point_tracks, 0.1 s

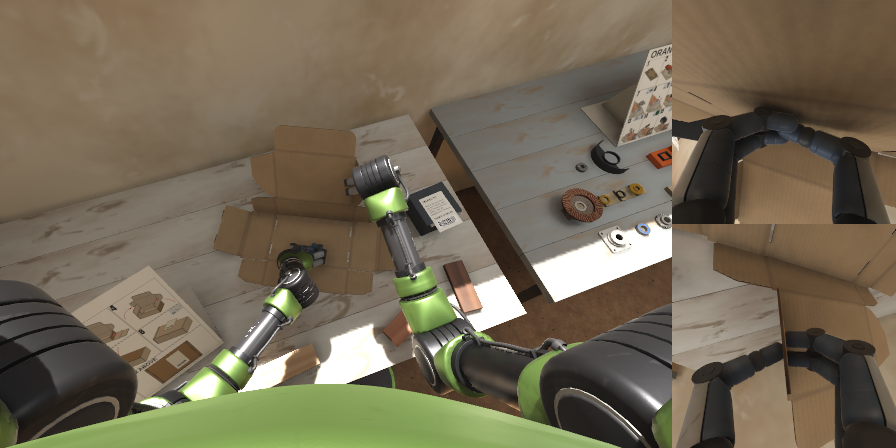R 60 -100 875, -37 1 93, -91 19 -36, 0, tips 0 -7 128, 12 7 130, -12 7 130. L -62 70 966, 39 -25 89, -91 -25 33, 0, tips 0 2 126, 12 3 118, -12 -1 128. Base. Camera 902, 0 -44 -90
0: (380.0, 179.4, 0.764)
1: (361.1, 184.6, 0.879)
2: (354.4, 185.7, 0.872)
3: (0.000, -0.007, 0.128)
4: (0.012, 0.007, 0.130)
5: (-0.012, 0.007, 0.130)
10: (293.4, 261.1, 0.859)
11: (310.9, 245.9, 0.969)
12: (317.0, 247.8, 0.962)
13: (0.000, 0.002, 0.126)
14: (0.012, 0.003, 0.118)
15: (-0.012, -0.001, 0.128)
base: (0.000, 0.000, 0.000)

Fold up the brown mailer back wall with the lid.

0: (379.4, 202.0, 0.753)
1: (359.9, 196.0, 0.866)
2: (353.1, 198.0, 0.859)
3: (0.000, 0.006, 0.118)
4: (0.012, -0.004, 0.123)
5: (-0.012, -0.004, 0.123)
10: (293.1, 263.6, 0.870)
11: (310.5, 248.1, 0.980)
12: (316.5, 250.0, 0.973)
13: (0.000, -0.001, 0.124)
14: (0.012, 0.000, 0.128)
15: (-0.012, 0.001, 0.128)
